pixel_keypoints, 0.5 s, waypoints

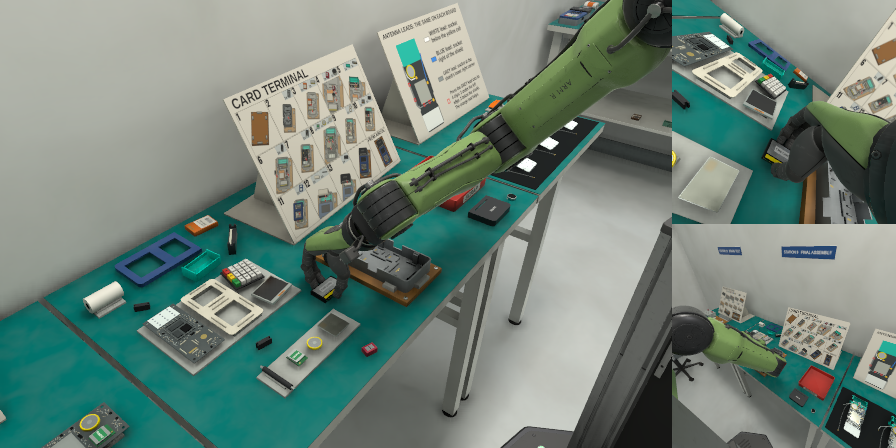R -16 106 915, 0 82 58, -76 -38 53, 29, tips 15 23 124, 24 67 126, 7 67 125, -10 40 59. Base. Camera 1443, 0 -82 -57

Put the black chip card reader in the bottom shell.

R489494491497587496482574487t501518496i499491498m500492497r500501497 B500500500
